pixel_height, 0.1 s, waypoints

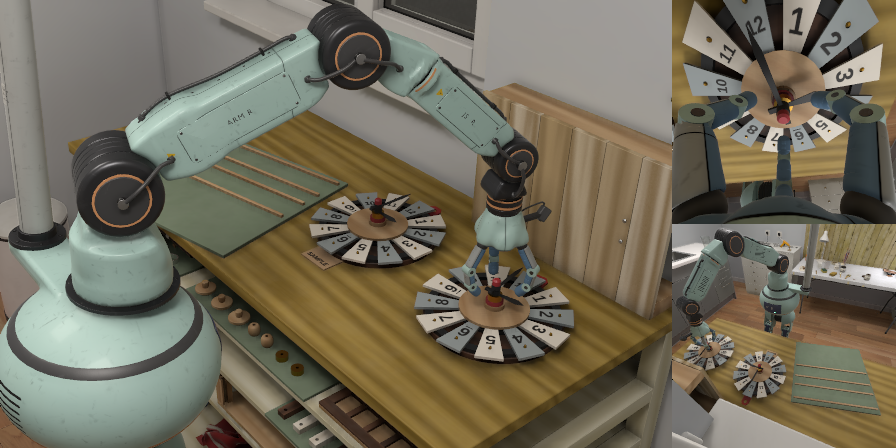R 282 892 1295, 1 100 0, -3 0 -100, 69, tips 0 -42 145, 37 21 145, -37 21 145. Base. Camera 974, 0 51 86, 100 0 0

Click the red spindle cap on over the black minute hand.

R496275094500500501501t500499500i500500500m500500500 B500501500
